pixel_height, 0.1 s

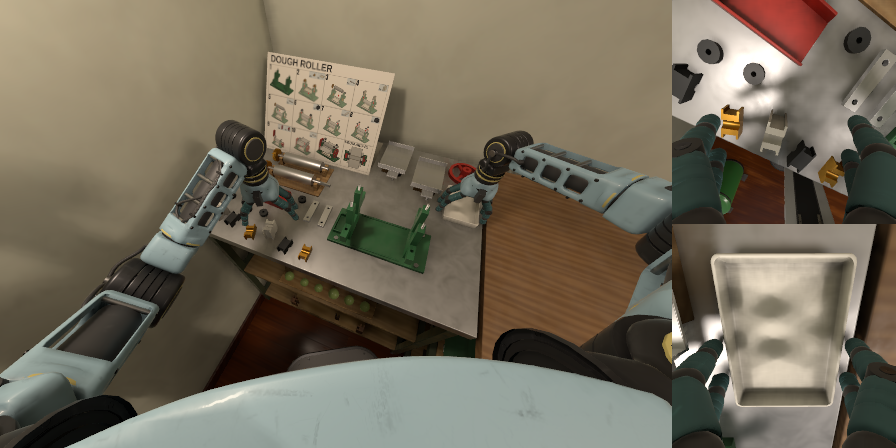R 380 541 414, 0 100 0, 93 0 -37, 111, tips 19 -63 131, 19 64 131, -19 64 131, -19 -64 131. L -176 484 357, 0 100 0, 99 0 14, 112, tips 19 66 131, 19 -66 131, -19 -66 131, -19 66 131. Base. Head -8 56. Camera 559, 0 83 56, 100 0 0

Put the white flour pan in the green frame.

R460209017500500500498t500502500i500498500m500498500r500502500 L269213075r500500500 B500500500
